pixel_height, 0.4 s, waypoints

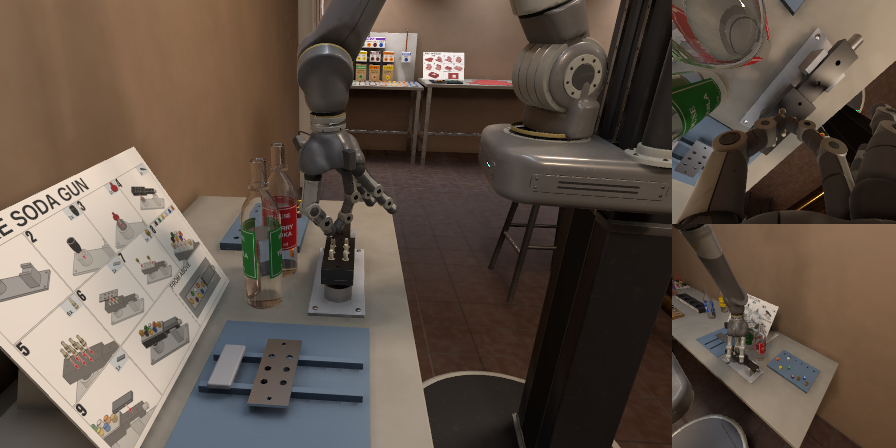R 2 321 769, 7 100 5, 81 -8 59, 0, tips 0 -10 176, 30 114 165, 0 8 179, -30 118 163. Base. Camera 451, 1 39 92, 100 -2 0

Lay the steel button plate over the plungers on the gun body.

R344221147t500507497i500497502m500487495r500498501 B500500500
